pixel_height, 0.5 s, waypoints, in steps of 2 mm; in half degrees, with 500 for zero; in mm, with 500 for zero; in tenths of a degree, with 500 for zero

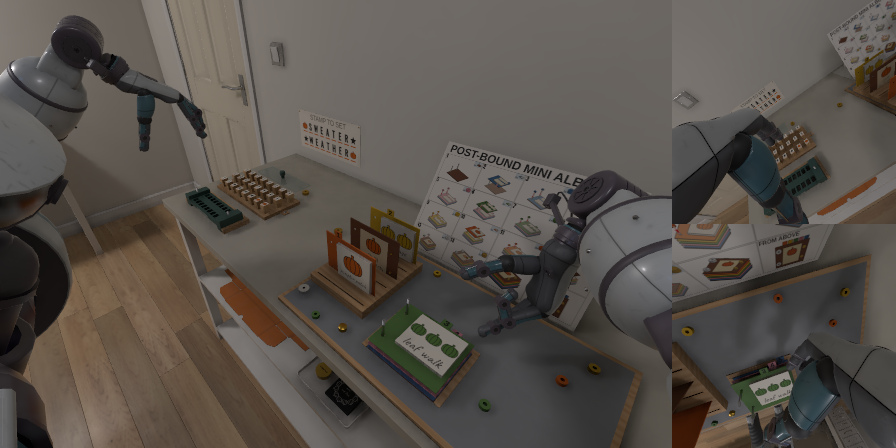R 246 453 418, -94 34 -1, 33 89 -33, 66, tips 22 1 153, 21 119 155, 9 54 93. L -423 270 823, 0 100 0, -76 0 -65, 119, tips 21 14 152, 30 -130 154, 6 -130 154. Base. Camera 1353, -2 55 83, 100 3 0

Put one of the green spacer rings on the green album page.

R482310451523468482471t502521484i501479490m500500500 L173137542 B500500500
